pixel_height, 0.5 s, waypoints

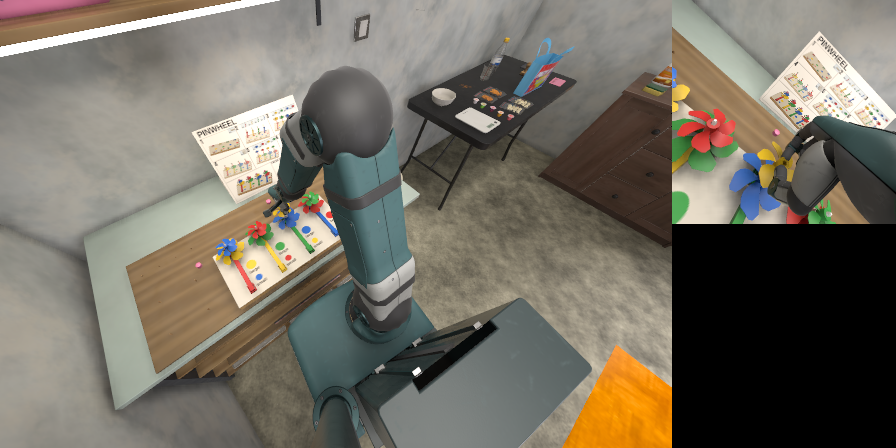R -192 638 482, 0 100 -1, -58 1 81, 3, tips 18 33 106, 18 59 108, 6 45 63. Base. Camera 752, 0 84 55, 100 0 0

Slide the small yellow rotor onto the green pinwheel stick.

R283207113501501500497t500504498i501496498m500500500 B500500500
